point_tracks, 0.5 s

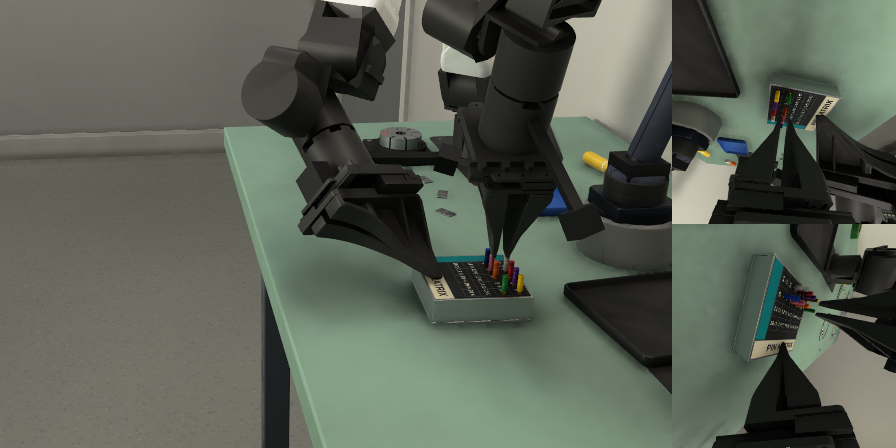R 87 40 850, 42 80 -43, 52 -60 -61, 0. L 146 18 829, -7 70 71, -99 2 -12, 9. Camera 397, 3 -92 -39
0: (373.2, 164.1, 0.901)
1: (424.4, 273.1, 0.856)
2: (437.2, 260.5, 0.844)
10: (531.0, 139.6, 0.744)
11: (484.7, 243.9, 0.828)
12: (516.8, 243.3, 0.831)

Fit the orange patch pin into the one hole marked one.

0: (373.2, 163.9, 0.901)
1: (424.1, 273.0, 0.856)
2: (436.9, 260.5, 0.844)
10: (529.4, 143.9, 0.748)
11: (482.7, 247.1, 0.831)
12: (514.7, 246.5, 0.835)
